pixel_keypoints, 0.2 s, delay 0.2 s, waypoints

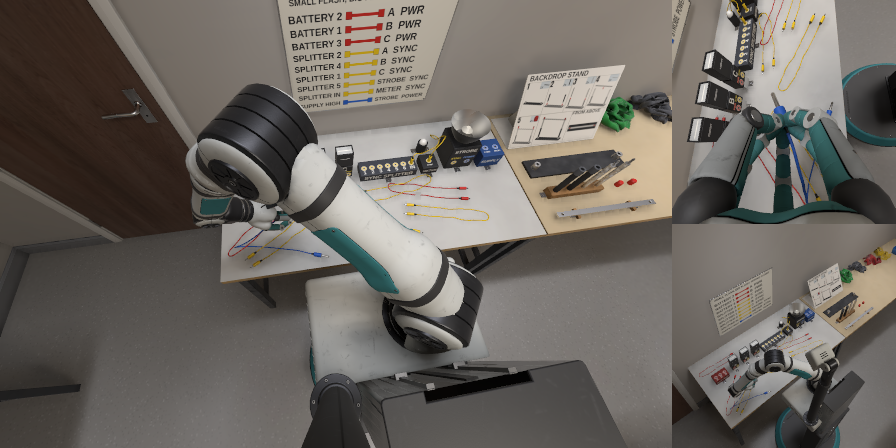R -135 -37 837, 64 -2 77, -51 74 44, 6, tips 0 -9 144, 10 -4 145, 8 9 145, -8 9 144, -10 -3 145. Base. Camera 1741, 0 -45 -90

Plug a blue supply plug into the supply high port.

R401458379439447402435465407t500520485i470510473m479474473r520475474l530510473 B501500500
